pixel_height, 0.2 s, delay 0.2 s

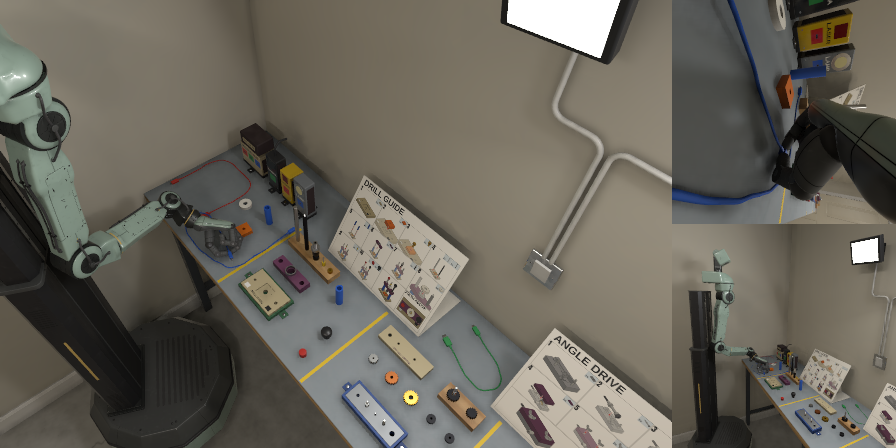R -352 1373 996, 34 72 -61, 90 -6 43, 1, tips 23 41 128, 25 68 131, 8 55 75, -14 52 66. Base. Camera 1379, 0 77 64, 100 0 0

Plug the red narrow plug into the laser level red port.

R230254004500500500508t500494501i498508500m500500502r500499502
